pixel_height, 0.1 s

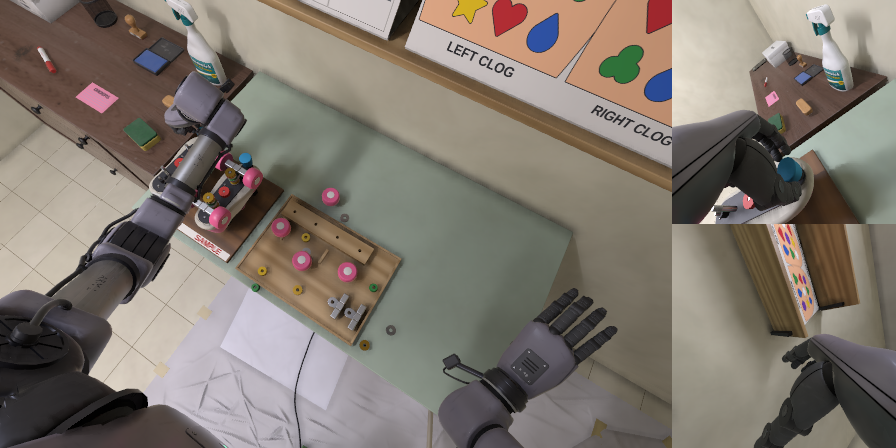R 369 570 43, 82 44 36, 18 -80 57, 96, tips 15 -12 123, 26 105 124, 5 106 125, -16 106 122, -40 102 103. L -343 702 529, 2 100 1, 84 -1 -54, 37, tips 15 -20 124, 23 -72 125, 5 -71 125, -11 -40 65, -27 -37 59. Base. Head 33 69. Camera 869, 0 93 36, 100 0 0

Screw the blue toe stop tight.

R557323299500500500500m500500500r500500500 L201130164499450501498t501498500i500500500m500501500r500500501l500500500 B500500500 E499500
